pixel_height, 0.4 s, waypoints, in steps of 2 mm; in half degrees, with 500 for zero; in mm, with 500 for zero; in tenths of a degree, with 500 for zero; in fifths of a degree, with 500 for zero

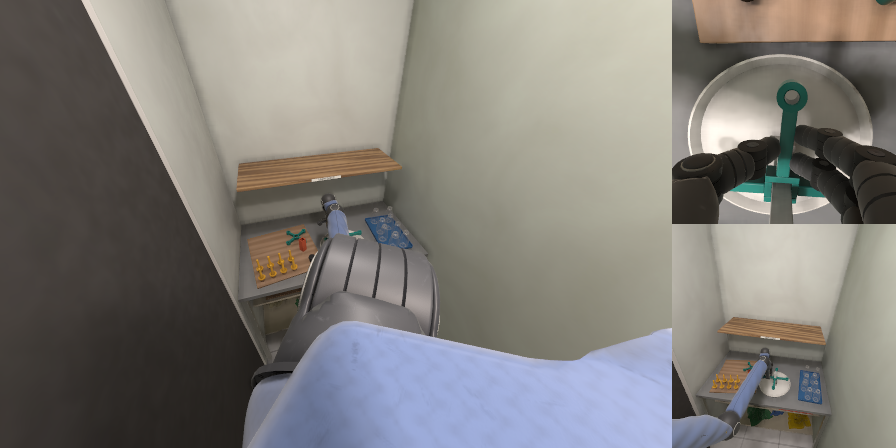R -6 878 990, 12 99 7, -34 -2 94, 9, tips 0 -14 176, 15 18 177, -15 16 178. Base. Head -77 38. Camera 1759, 0 62 78, 100 0 0

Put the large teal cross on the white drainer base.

R334241419499498501491t500518492i500487495m500483493 E500500
